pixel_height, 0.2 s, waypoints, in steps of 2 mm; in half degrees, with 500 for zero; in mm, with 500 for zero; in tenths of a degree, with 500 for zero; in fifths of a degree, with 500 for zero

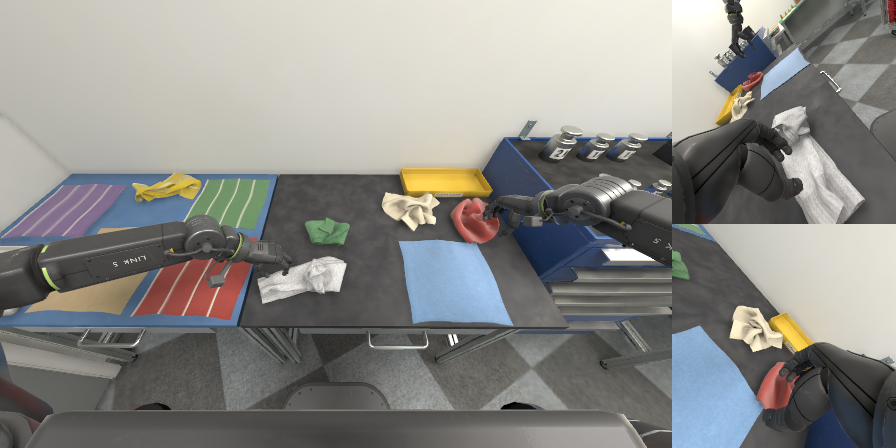R 407 443 367, 0 100 0, -18 0 98, 44, tips 13 11 104, 18 67 105, 3 68 105, -11 68 102, -23 70 92. L -156 521 273, 1 100 0, -96 1 -28, 30, tips 13 -18 105, 20 -61 106, 5 -61 106, -8 -34 55, -18 -33 50. Base. Head 0 50. Camera 1396, 0 77 64, 100 0 0

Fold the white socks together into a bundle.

R494224476500500500501t500500500i500500500m500500500r500501500l500500500 L270277425500495500501t500500500i500499500r500500500l500500500 B500500500 E501500
